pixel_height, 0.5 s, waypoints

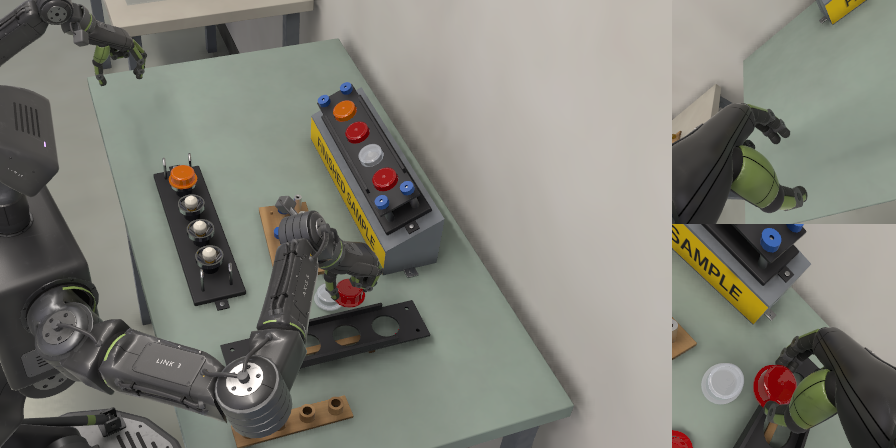R 80 1178 1049, 1 100 -1, 87 0 49, 41, tips 15 18 124, 24 75 126, 6 75 125, -10 42 56, -22 42 51. L -416 1128 1600, 0 100 1, -88 1 -47, 62, tips 15 -8 124, 24 -85 125, 7 -85 125, -10 -40 66, -21 -39 60. Base. Camera 1261, 3 70 72, 100 -5 0

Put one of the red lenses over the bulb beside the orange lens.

R268233096500471500485t501514497i499492499m500493498r500500500l501500500 L119075133500500500501t500500500i500500500m500499500l500500499 B500500500
